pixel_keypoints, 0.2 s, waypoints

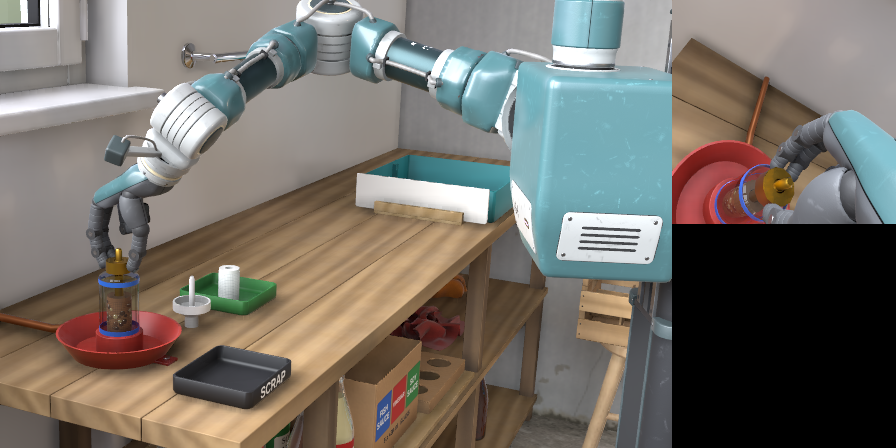R -282 47 1286, -5 97 26, -82 -18 54, 26, tips 13 27 124, 24 69 125, 6 67 124, -10 40 59, -21 40 53. Base. Camera 502, 4 -97 -25

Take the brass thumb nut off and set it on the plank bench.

R285418499296553507273551491t504522493i498487496m500491497r500501499l500501499 B500500500
